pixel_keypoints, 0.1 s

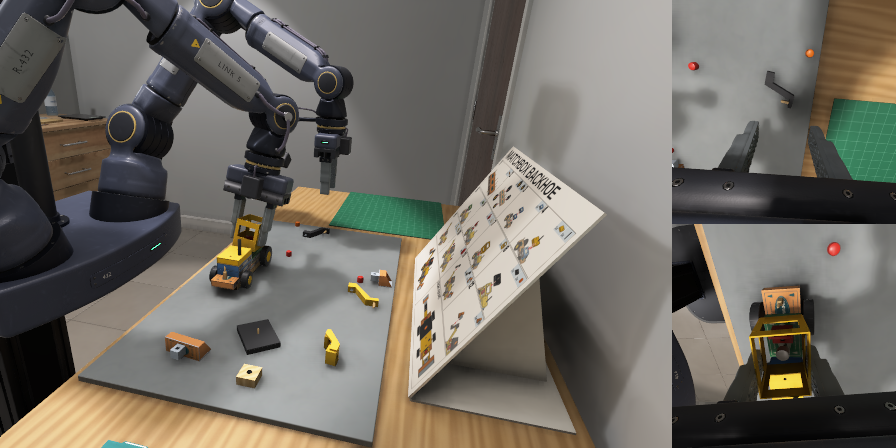R -161 21 741, -24 95 21, 95 27 -13, 43. L -18 -88 921, -6 94 35, 20 -33 92, 51. Base. Camera 369, 7 -94 -35

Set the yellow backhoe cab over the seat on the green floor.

R426425502398513502427525503 L494363500
